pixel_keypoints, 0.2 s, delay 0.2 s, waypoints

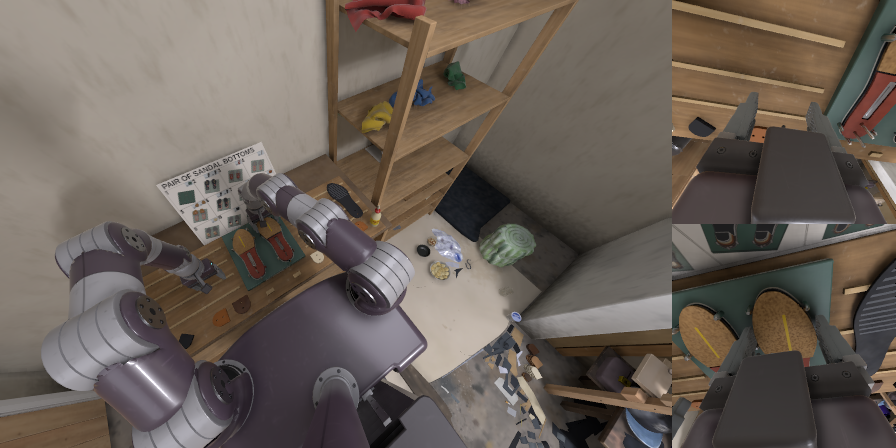R -306 -1 986, 0 51 86, 82 -49 29, 86. L -463 214 836, -1 51 86, 82 -49 30, 70. Base. Camera 906, 1 -51 -86

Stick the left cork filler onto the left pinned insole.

R423477509418509506443490510 L359568501388574500364594501 B500500500
